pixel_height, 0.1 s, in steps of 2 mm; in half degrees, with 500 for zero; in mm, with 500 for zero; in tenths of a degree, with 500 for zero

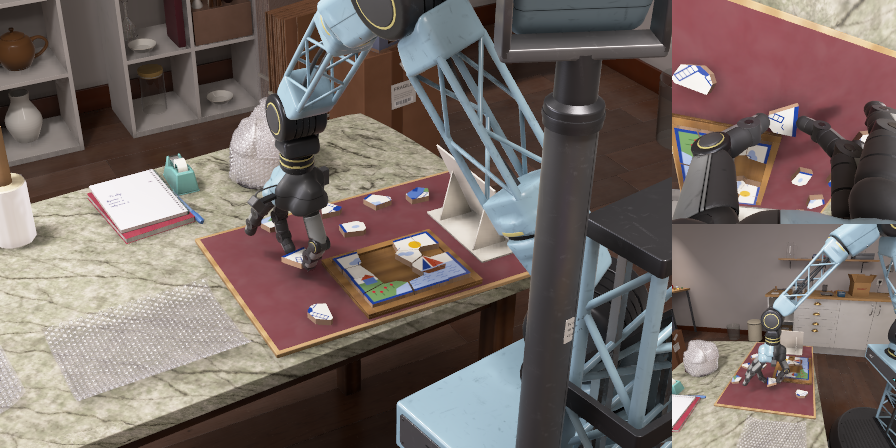R -90 1056 1601, -3 100 3, -61 -4 79, 35, tips 0 -32 176, 30 109 169, 0 27 178, -30 109 169. Base. Camera 1878, -1 53 85, 100 2 0

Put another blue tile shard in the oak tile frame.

R327243412501509501485t500505499i500497502m500494499r500497501 B500500500
